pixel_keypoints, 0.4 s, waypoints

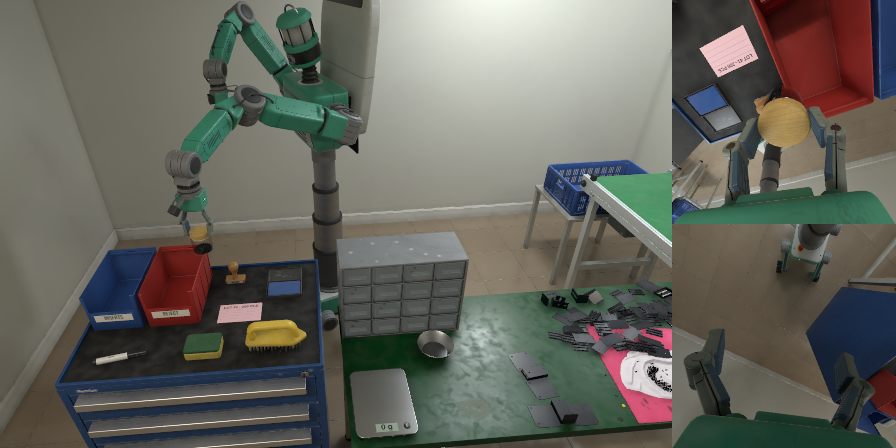R -453 -408 1847, 4 84 53, 40 48 -78, 116. L -404 22 1337, 3 85 53, -99 -3 10, 57. Base. Camera 1145, -4 -85 -53

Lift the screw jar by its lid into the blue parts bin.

R384306500385342500392357500 L355455500353508499375510500 B597443526
